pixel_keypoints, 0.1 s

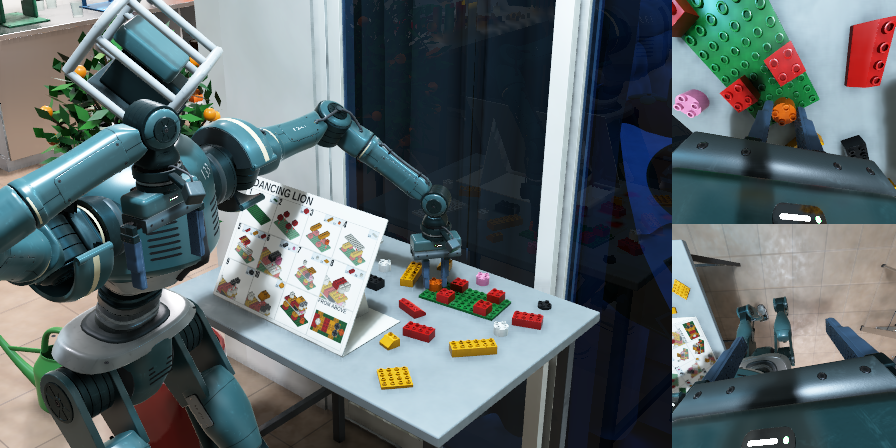R -241 57 1242, 3 91 41, -55 36 -76, 110. L 235 137 2037, 4 91 41, -99 8 -10, 31. Base. Camera 988, -3 -91 -41

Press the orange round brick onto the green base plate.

R326441501364531501303583501 L598524503593593504602592502 B500500500
